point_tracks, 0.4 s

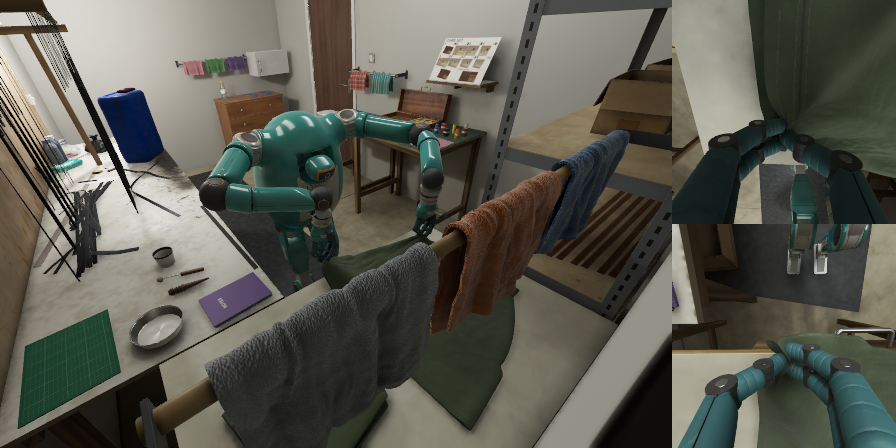R -42 115 1047, 1 81 58, 78 -37 50, 0, tips 0 -6 142, 12 8 145, -12 8 145. L 328 37 1144, 2 80 60, -81 36 -46, 0, tips 0 5 142, 12 -7 145, -12 -8 145. Base. Camera 1554, -5 -84 -54
0: (321.7, 228.4, 0.977)
1: (320.7, 257.2, 1.042)
2: (325.3, 254.7, 1.052)
3: (0.000, -0.006, 0.142)
4: (0.012, 0.008, 0.145)
5: (-0.012, 0.008, 0.145)
10: (426.3, 206.3, 1.072)
11: (419.4, 233.7, 1.139)
12: (423.0, 231.7, 1.149)
13: (0.000, 0.005, 0.142)
14: (0.012, -0.007, 0.145)
15: (-0.012, -0.008, 0.145)
base: (0.000, 0.000, 0.000)

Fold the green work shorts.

0: (316.0, 221.4, 0.995)
1: (314.6, 249.3, 1.064)
2: (319.0, 246.8, 1.074)
3: (0.000, 0.010, 0.133)
4: (0.012, -0.007, 0.138)
5: (-0.012, -0.007, 0.138)
10: (419.0, 201.5, 1.093)
11: (411.4, 227.7, 1.164)
12: (415.0, 225.9, 1.173)
13: (0.000, -0.011, 0.133)
14: (0.012, 0.007, 0.139)
15: (-0.012, 0.006, 0.139)
